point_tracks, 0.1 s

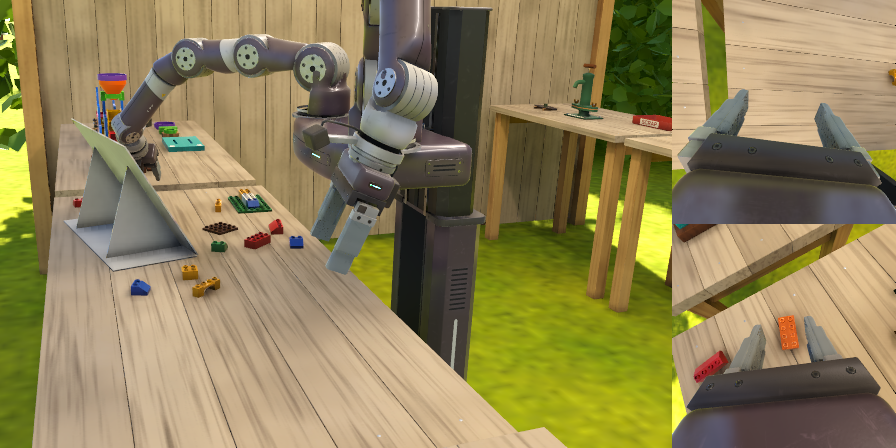R -534 -140 1976, -2 47 88, 100 2 2, 55. L -7 29 932, -42 87 27, -22 -39 90, 94. Base. Camera 543, 3 -96 -29
0: (135.6, 149.5, 1.870)
1: (131.8, 173.1, 1.976)
2: (158.7, 173.7, 1.977)
10: (368.4, 164.1, 0.900)
11: (321.1, 227.8, 0.984)
12: (339.3, 263.4, 0.881)
base: (0.000, 0.000, 0.000)

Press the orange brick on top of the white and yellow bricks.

0: (136.2, 151.1, 1.875)
1: (132.0, 174.2, 1.980)
2: (158.9, 174.8, 1.982)
10: (368.9, 163.9, 0.900)
11: (321.5, 227.5, 0.984)
12: (339.8, 263.1, 0.882)
